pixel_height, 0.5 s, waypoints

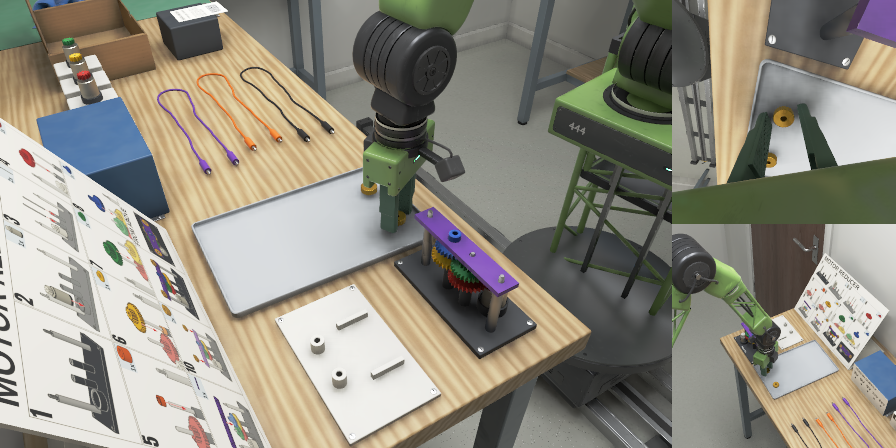R 65 506 587, 0 100 0, -53 0 -85, 35. Camera 514, -3 66 75, 100 4 0

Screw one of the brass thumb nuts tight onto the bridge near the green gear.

R395219008500500500465
